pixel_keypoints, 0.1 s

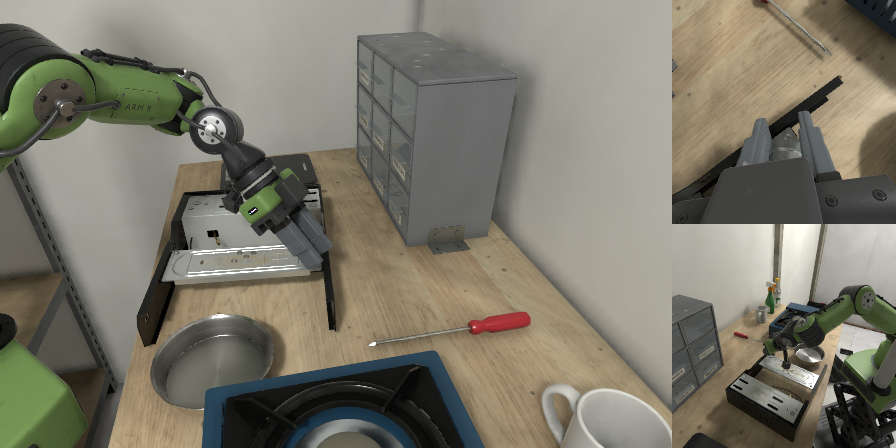R -29 41 662, 61 77 20, -38 50 -78, 30. Camera 1335, -2 -84 -54

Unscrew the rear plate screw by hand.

R430452505484535497475555514
